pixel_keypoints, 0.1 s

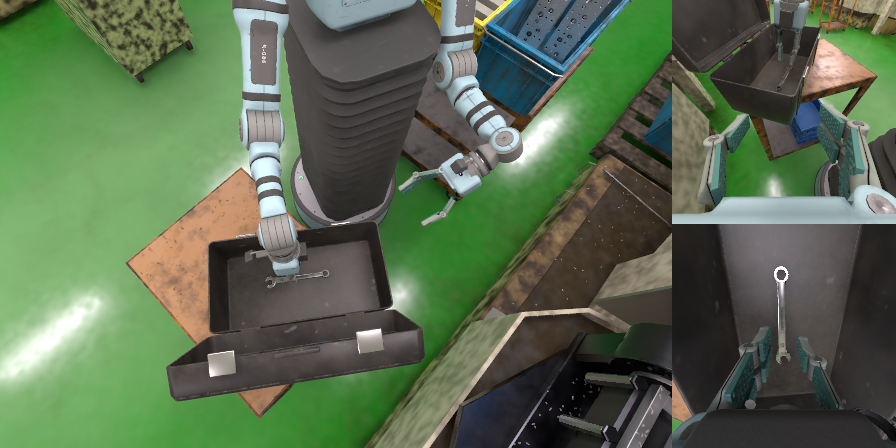R -110 116 845, 0 43 90, 14 89 -43, 33. L 193 -46 815, -77 54 33, -45 -84 31, 86. Camera 1670, 1 -35 -94

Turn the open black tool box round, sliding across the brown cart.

R448540479 L623426500
